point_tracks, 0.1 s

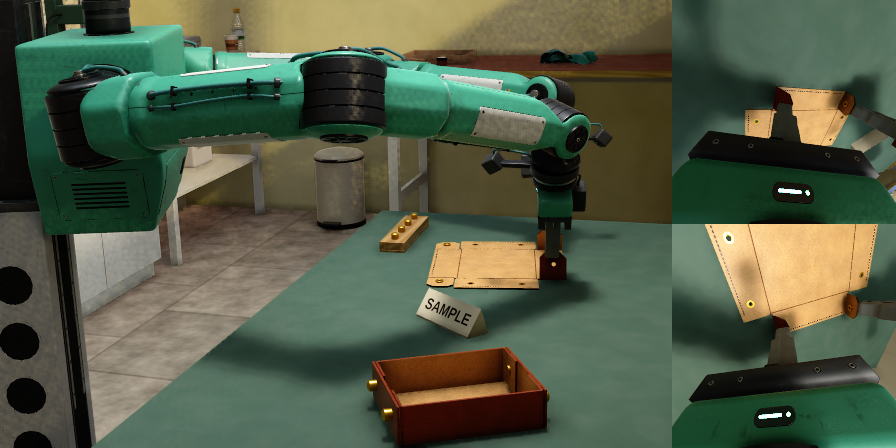R 328 37 1551, 9 82 56, 14 -57 81, 0. L 354 -2 1698, -1 100 -6, -17 -6 -98, 0. Base. Camera 503, -4 -96 -26
0: (553.5, 180.6, 1.484)
1: (551.3, 251.2, 1.543)
2: (550.9, 243.5, 1.559)
10: (547.4, 150.1, 1.705)
11: (548.2, 221.5, 1.688)
12: (547.8, 222.3, 1.707)
base: (0.000, 0.000, 0.000)

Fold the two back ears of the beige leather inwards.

0: (553.2, 184.9, 1.505)
1: (550.9, 253.8, 1.566)
2: (550.5, 246.0, 1.582)
10: (547.9, 159.0, 1.689)
11: (548.7, 231.0, 1.670)
12: (548.2, 231.8, 1.690)
